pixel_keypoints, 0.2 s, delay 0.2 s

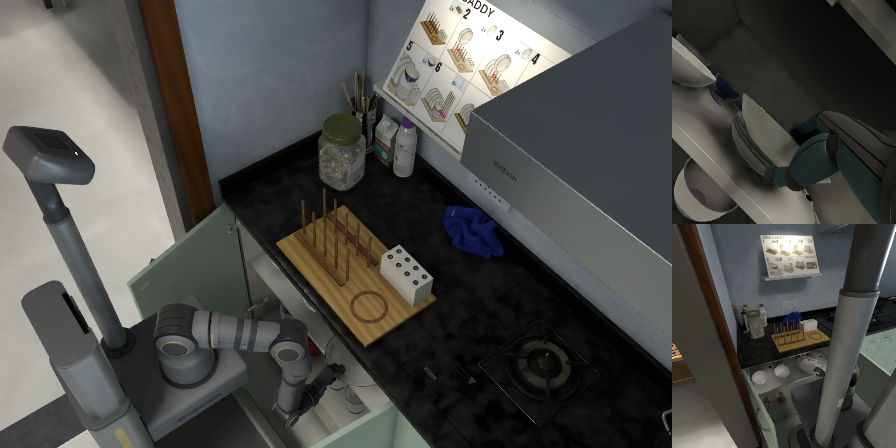R 1 443 1995, 46 13 88, 55 -82 -17, 20, tips 13 23 104, 18 56 105, 3 56 105. Base. Camera 2323, 0 -64 -77

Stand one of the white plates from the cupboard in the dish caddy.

R480728503498729503504717503t500502500i500497500m500497500 B500500500
